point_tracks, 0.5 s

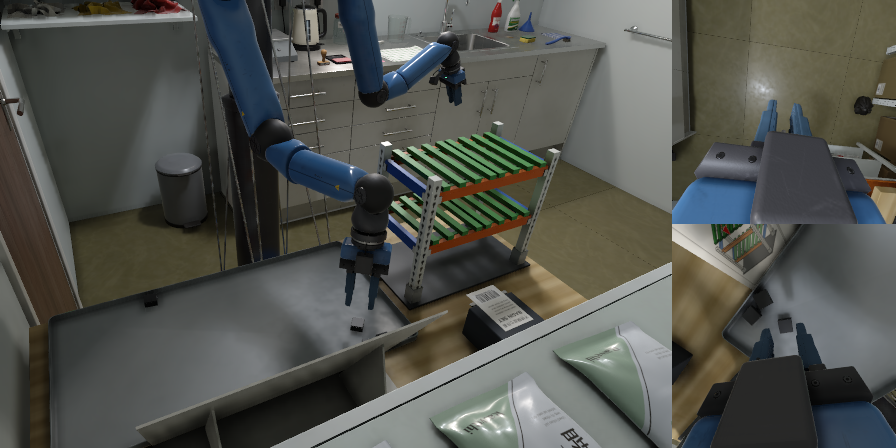R 49 153 939, -9 94 33, -98 -14 11, 35. L 441 -459 1720, 29 67 68, 44 54 -72, 22. Base. Camera 730, 5 -83 -56
0: (366.2, 243.9, 0.899)
1: (372.7, 300.8, 0.936)
2: (345.9, 296.5, 0.942)
10: (450.4, 69.9, 1.638)
11: (457.8, 101.0, 1.705)
12: (450.8, 97.0, 1.735)
base: (0.000, 0.000, 0.000)

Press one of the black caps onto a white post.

0: (365.6, 250.6, 0.907)
1: (372.2, 306.6, 0.945)
2: (345.6, 302.2, 0.951)
10: (450.3, 69.9, 1.639)
11: (457.7, 100.9, 1.706)
12: (450.7, 97.0, 1.736)
